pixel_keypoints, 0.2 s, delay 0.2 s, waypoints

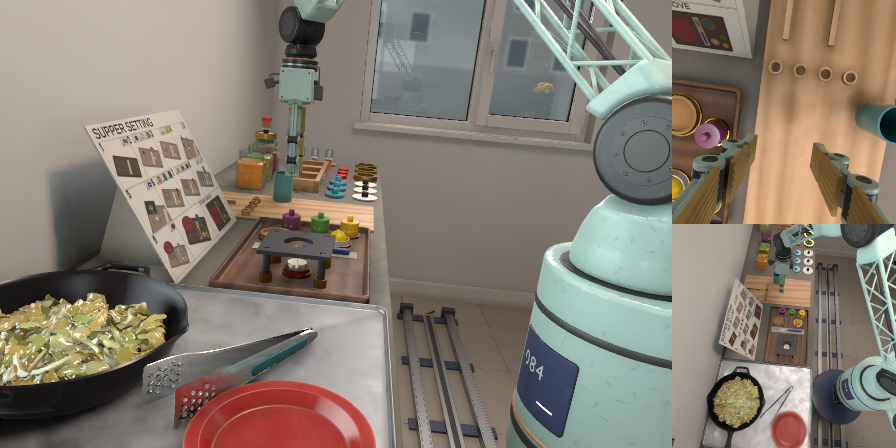R -107 -151 1333, -7 96 26, 6 -26 96, 70. Base. Camera 385, 9 -96 -28

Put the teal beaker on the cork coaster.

R453337571448406573453399569 B500500500
